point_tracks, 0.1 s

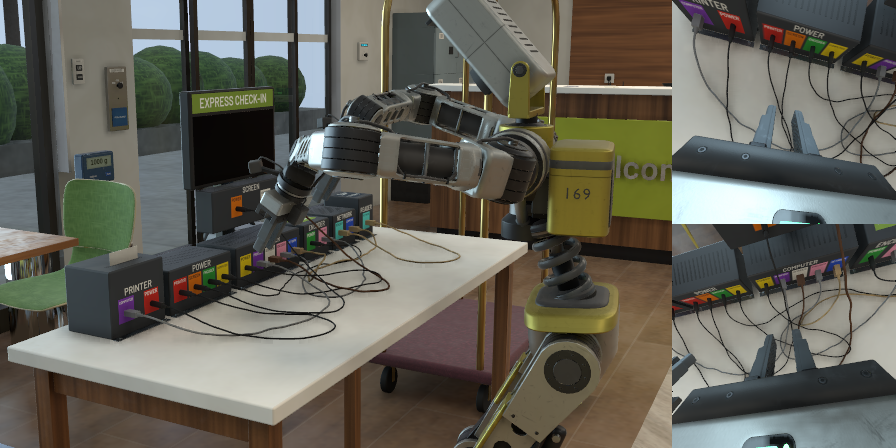R -31 -62 1864, -44 80 41, 48 -17 86, 24. L -140 39 1685, -43 80 41, 49 -18 86, 24. Base. Camera 523, 0 -98 -20
0: (345.2, 148.1, 1.815)
1: (315.7, 195.7, 1.846)
2: (325.6, 192.8, 1.883)
10: (288.8, 192.7, 1.636)
11: (269.8, 240.5, 1.704)
12: (257.5, 244.9, 1.667)
base: (0.000, 0.000, 0.000)

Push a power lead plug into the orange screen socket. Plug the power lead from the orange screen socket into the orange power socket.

done
